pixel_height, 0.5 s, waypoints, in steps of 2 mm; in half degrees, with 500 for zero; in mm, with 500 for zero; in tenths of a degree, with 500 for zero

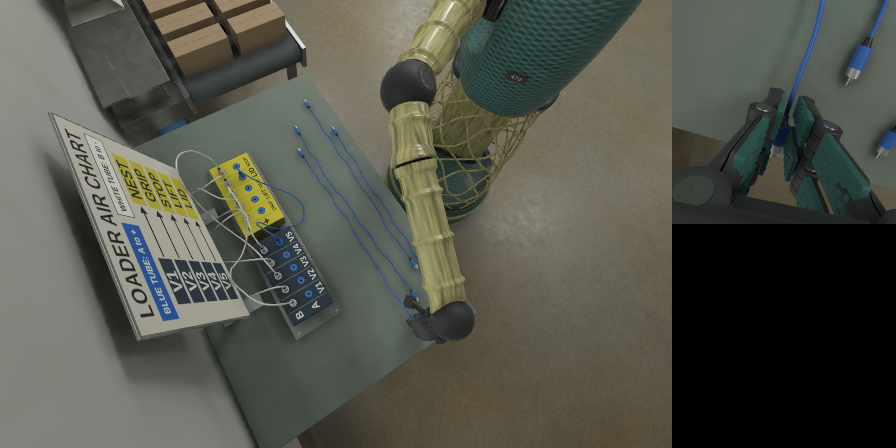R 258 939 58, -3 100 1, 84 2 55, 12. Base. Camera 1809, 4 94 34, 100 -4 0

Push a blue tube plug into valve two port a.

R405313473507468544488 B500500500
